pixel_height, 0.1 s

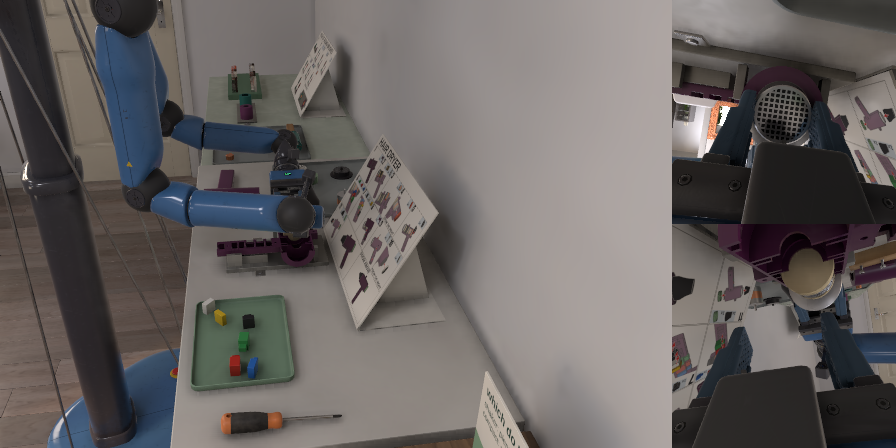R -68 684 1246, 4 50 86, -100 -1 5, 65. L -110 743 1370, 13 56 -82, 99 0 16, 50. Base. Camera 802, 0 49 87, 100 -1 0

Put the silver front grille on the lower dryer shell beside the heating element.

R304217118 L291215054500500500490 B500500500
